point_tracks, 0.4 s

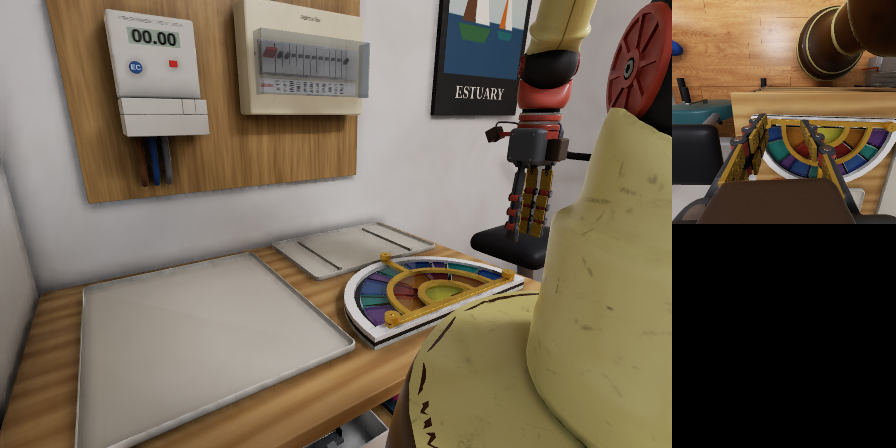R 347 6 657, 1 95 30, -81 18 -56, 52. Base. Camera 361, 0 -96 -30
0: (531.4, 161.4, 0.621)
1: (530.7, 222.6, 0.678)
2: (510.8, 229.8, 0.637)
base: (0.000, 0.000, 0.000)

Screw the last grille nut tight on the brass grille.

0: (531.7, 159.7, 0.620)
1: (530.9, 221.4, 0.676)
2: (511.1, 228.3, 0.635)
